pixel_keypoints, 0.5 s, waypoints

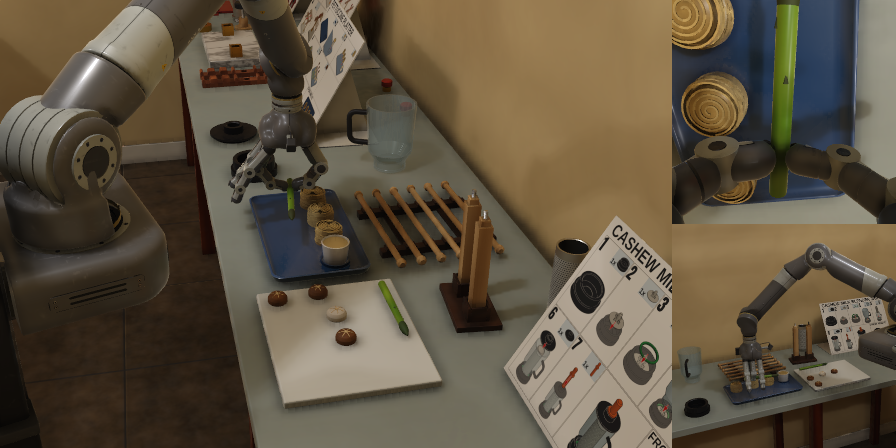R -96 -72 1749, -1 87 49, -100 3 -7, 6, tips 0 -18 157, 30 105 171, 0 11 160, -30 112 168. Base. Camera 1672, 0 -87 -49

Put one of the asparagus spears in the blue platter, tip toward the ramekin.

R447372515454451515444452514t500502499i500500500m500498498r500503499 B500500500
